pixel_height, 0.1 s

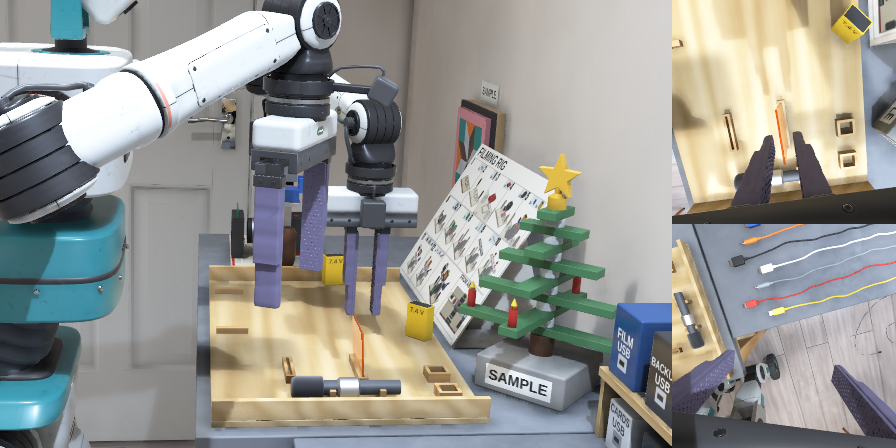R -32 283 932, 0 100 0, -28 0 -96, 128. L 59 423 1269, 0 100 0, 99 0 14, 25. Base. Camera 535, 1 24 97, 100 -5 0

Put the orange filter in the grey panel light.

R290274253 L361307108 B500500500
